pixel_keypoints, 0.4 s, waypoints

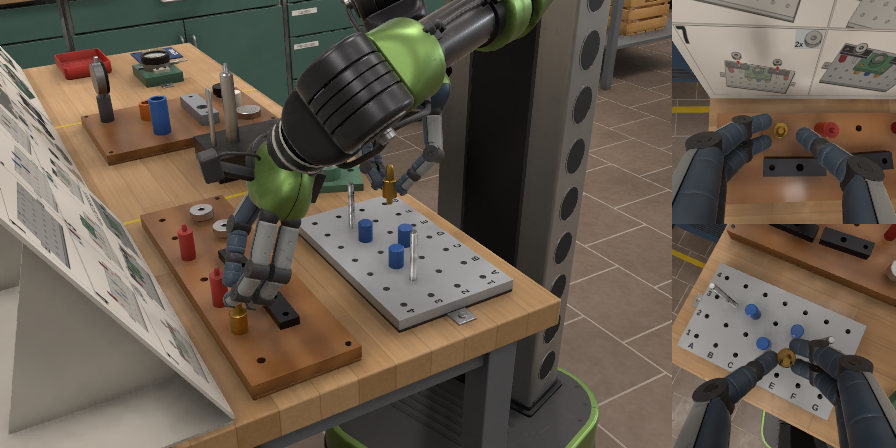R 69 -54 881, -21 97 11, -85 -23 47, 10, tips 0 -14 145, 12 14 147, -12 13 147. L -96 59 722, -37 88 29, -39 -44 81, 23, tips 0 21 145, 12 -20 147, -12 -19 146. Base. Camera 468, -3 -88 -48

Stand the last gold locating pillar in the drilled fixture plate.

R577318516564465518548460512t500504499i500496499m500498500 L445425500397573498408602503t500500500i500500500m500501500 B500500500
